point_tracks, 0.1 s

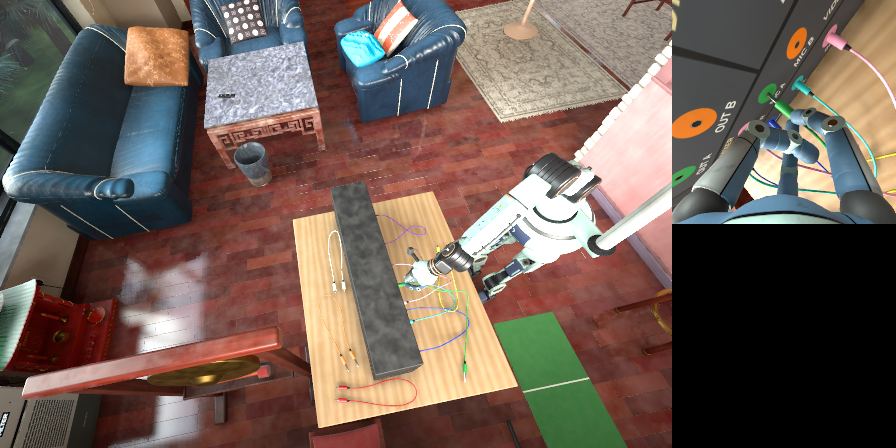R 257 219 1130, -49 46 74, 85 7 53, 27, tips 0 28 102, 5 15 146, -10 18 148. Base. Camera 1254, -9 -51 -86
0: (426.2, 270.1, 1.042)
1: (398.7, 281.3, 1.118)
2: (407.8, 280.9, 1.143)
3: (0.000, 0.028, 0.102)
4: (0.005, 0.015, 0.146)
5: (-0.010, 0.018, 0.148)
base: (0.000, 0.000, 0.000)

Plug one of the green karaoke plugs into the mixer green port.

0: (420.7, 271.5, 1.044)
1: (394.3, 282.7, 1.121)
2: (401.4, 282.5, 1.141)
4: (-0.011, 0.003, 0.136)
5: (0.010, 0.004, 0.137)
